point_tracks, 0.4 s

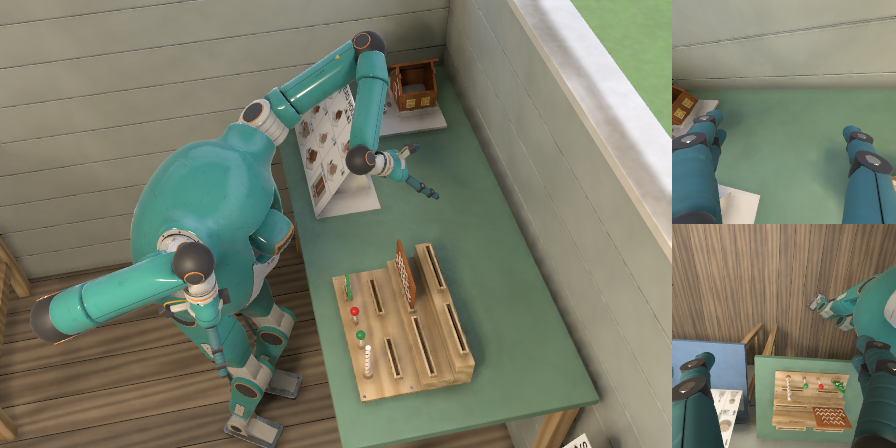R -239 218 1401, 2 65 76, -30 -72 62, 126, tips 0 -84 140, 12 83 141, -12 83 141. L 227 -138 1866, 72 6 69, 33 84 -42, 126, tips 0 76 145, 12 -74 147, -12 -74 147. Base. Camera 2422, -3 -64 -76
0: (203.3, 299.8, 1.309)
1: (220.8, 365.9, 1.355)
2: (206.0, 304.8, 1.446)
3: (0.000, -0.084, 0.140)
4: (0.012, 0.083, 0.141)
5: (-0.012, 0.083, 0.141)
10: (391.4, 164.9, 1.783)
11: (432.8, 193.4, 1.835)
12: (411.3, 147.9, 1.897)
13: (0.000, 0.076, 0.145)
14: (0.012, -0.074, 0.147)
15: (-0.012, -0.074, 0.147)
base: (0.000, 0.000, 0.000)

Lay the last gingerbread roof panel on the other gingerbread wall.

0: (203.1, 299.9, 1.309)
1: (220.6, 366.0, 1.355)
2: (205.8, 304.9, 1.446)
10: (374.3, 197.9, 1.745)
11: (423.1, 223.9, 1.771)
12: (403.3, 178.5, 1.847)
